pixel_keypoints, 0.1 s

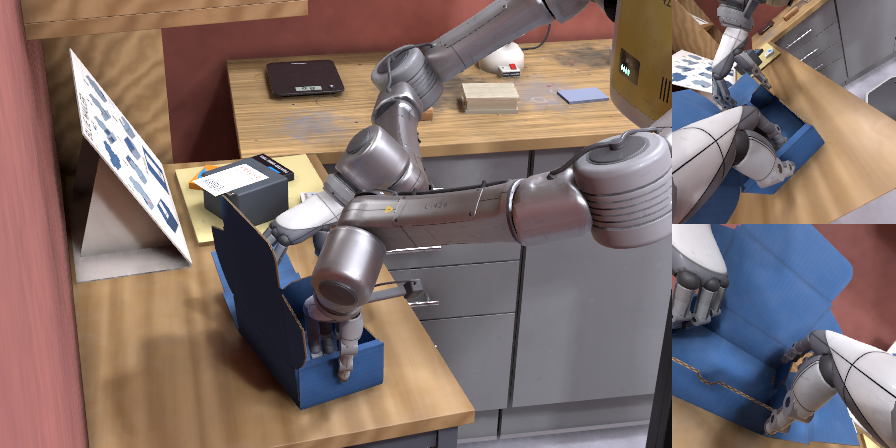R -65 93 1606, -16 90 41, -90 3 -43, 93, tips 10 0 135, 25 101 137, 7 116 134, -11 104 131. L 7 197 1455, 3 91 40, 27 38 -88, 5, tips 17 -41 133, 24 -64 135, 6 -61 135, -11 -60 131. Base. Camera 911, -1 -88 -47

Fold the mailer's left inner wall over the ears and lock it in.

R465492503486594501427602506t499507501i500501500m500490502r500500500 L496588512504715502500706500t500499500i500499500m500499500r500499500 B500500500
